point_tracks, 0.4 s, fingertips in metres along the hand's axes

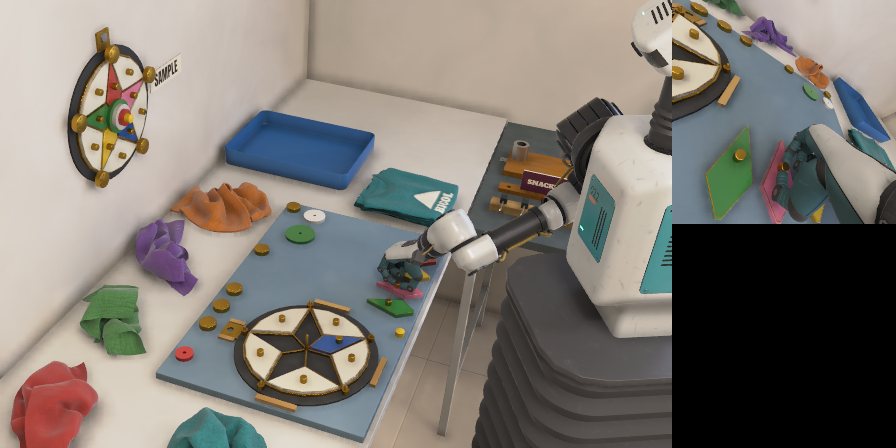R 136 140 1812, -6 83 55, -79 -38 48, 2, tips 18 33 106, 19 57 107, 6 44 72, -10 40 64, -21 39 58. Base. Camera 1938, 5 -83 -55
0: (402.2, 241.8, 1.746)
1: (400.7, 288.2, 1.807)
2: (392.5, 284.1, 1.817)
3 thumb: (0.018, 0.033, 0.106)
4 index: (0.019, 0.057, 0.107)
5 middle: (0.006, 0.044, 0.072)
6 ring: (-0.010, 0.040, 0.064)
7 little: (-0.021, 0.039, 0.058)
base: (0.000, 0.000, 0.000)

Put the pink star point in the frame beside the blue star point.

0: (390.4, 228.4, 1.723)
1: (387.2, 275.6, 1.785)
2: (380.6, 271.2, 1.796)
3 thumb: (0.018, 0.036, 0.105)
4 index: (0.019, 0.053, 0.106)
5 middle: (0.006, 0.044, 0.068)
6 ring: (-0.010, 0.040, 0.059)
7 little: (-0.021, 0.039, 0.054)
